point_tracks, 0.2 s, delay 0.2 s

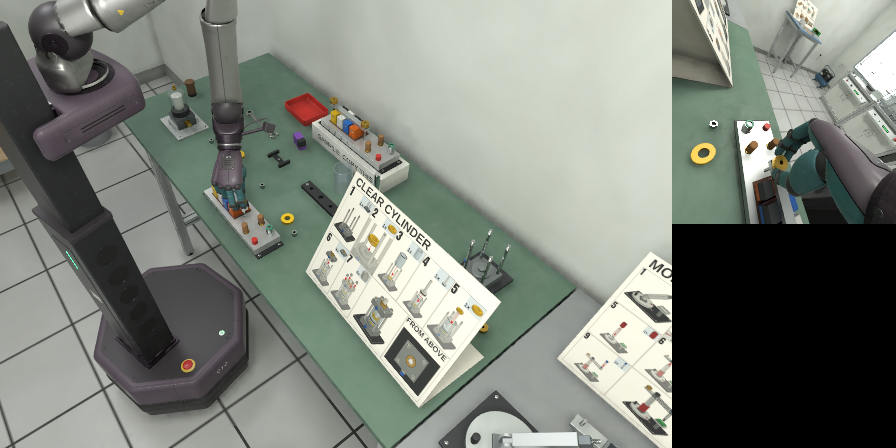R -245 -59 1276, 5 68 73, -5 73 -68, 16, tips 14 30 124, 24 61 125, 6 60 125, -10 43 56, -22 42 51. Base. Camera 1009, 0 -66 -75
0: (230.9, 164.6, 1.188)
1: (241.7, 195.3, 1.288)
2: (239.2, 205.0, 1.264)
3: (0.014, 0.030, 0.124)
4: (0.024, 0.061, 0.125)
5: (0.006, 0.060, 0.125)
6: (-0.010, 0.043, 0.056)
7: (-0.022, 0.042, 0.051)
base: (0.000, 0.000, 0.000)

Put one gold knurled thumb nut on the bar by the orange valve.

0: (232.9, 164.1, 1.190)
1: (243.4, 197.4, 1.284)
2: (238.5, 202.2, 1.272)
3: (0.018, 0.049, 0.118)
4: (0.022, 0.052, 0.122)
5: (0.006, 0.056, 0.123)
7: (-0.021, 0.041, 0.052)
